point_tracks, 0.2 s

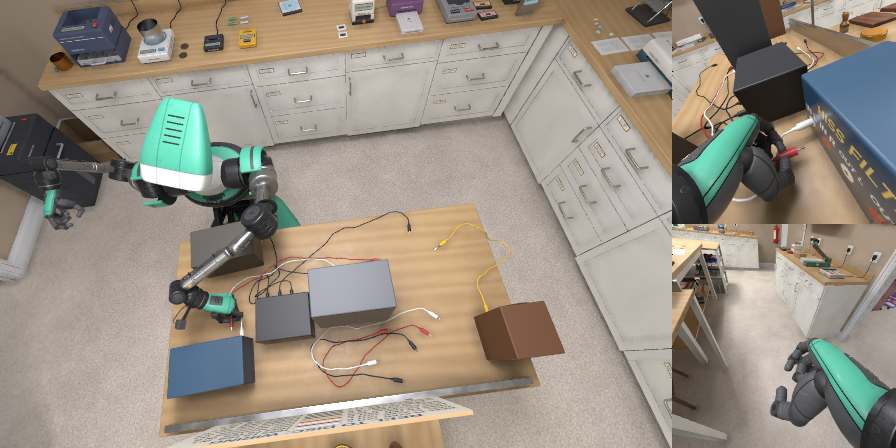R -958 -7 1116, 47 58 67, -48 80 -35, 14, tips 17 27 106, 18 67 108, 6 43 74, -10 40 66, -21 39 60. L -364 342 1057, 11 72 69, -98 18 -2, 0, tips 18 -35 107, 18 -56 109, 6 -45 63, -10 -42 57, -22 -42 51. Base. Camera 1110, -5 -42 -90
0: (40.7, 200.8, 1.036)
1: (80.6, 217.4, 1.122)
2: (73.4, 224.7, 1.110)
3: (0.017, 0.027, 0.106)
4: (0.018, 0.067, 0.108)
5: (0.006, 0.043, 0.074)
6: (-0.010, 0.040, 0.066)
7: (-0.021, 0.039, 0.060)
10: (218.9, 301.9, 0.975)
11: (228.9, 320.7, 1.057)
12: (234.6, 319.6, 1.058)
13: (0.018, -0.035, 0.107)
14: (0.018, -0.056, 0.109)
15: (0.006, -0.045, 0.063)
16: (-0.010, -0.042, 0.057)
17: (-0.022, -0.042, 0.051)
base: (0.000, 0.000, 0.000)

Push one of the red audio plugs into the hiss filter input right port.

0: (40.8, 200.8, 1.036)
1: (80.7, 217.3, 1.122)
2: (73.4, 224.7, 1.110)
3: (0.017, 0.026, 0.106)
4: (0.017, 0.068, 0.108)
5: (0.007, 0.043, 0.073)
7: (-0.021, 0.039, 0.059)
10: (219.0, 303.0, 0.974)
11: (229.1, 321.7, 1.056)
12: (234.7, 320.7, 1.057)
13: (0.020, -0.054, 0.095)
14: (0.022, -0.037, 0.095)
15: (0.006, -0.044, 0.063)
17: (-0.021, -0.041, 0.052)
